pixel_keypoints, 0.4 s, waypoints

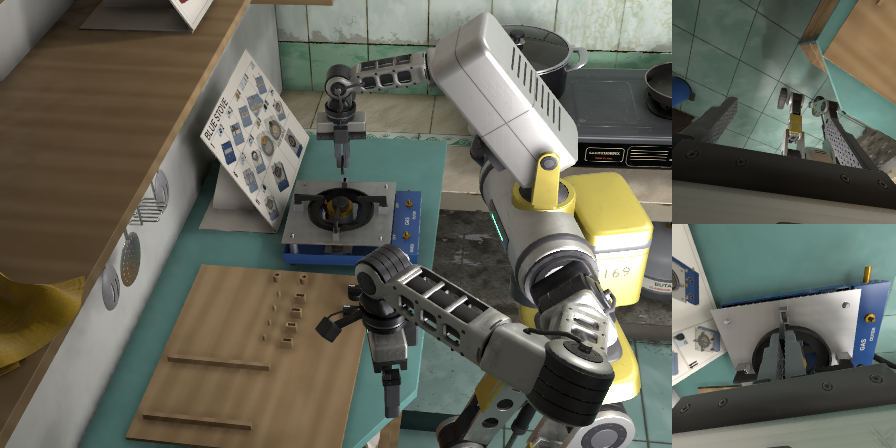R 15 -145 2140, 4 79 61, 100 -2 -4, 5. L 74 230 1369, 5 79 61, -11 -60 79, 110. Base. Camera 1338, -5 -79 -61

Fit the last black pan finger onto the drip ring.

R505342506503409506511408506 L547641500542683500555779500 B500500500
